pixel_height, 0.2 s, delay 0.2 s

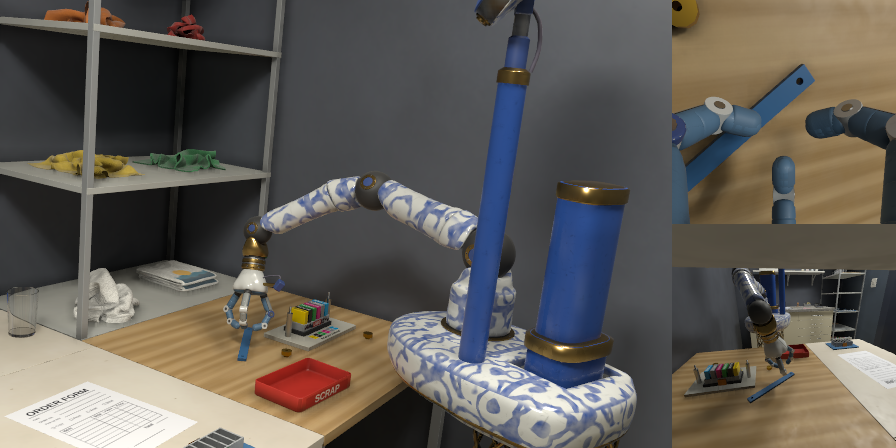R -162 626 1722, -1 94 -35, -90 -17 -41, 37, tips 0 -26 133, 22 13 132, -24 13 133. Base. Camera 687, 2 19 98, 99 -10 0

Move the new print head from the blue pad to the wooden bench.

R241342064499500500499t500500499i500500500m501500500 B500500500
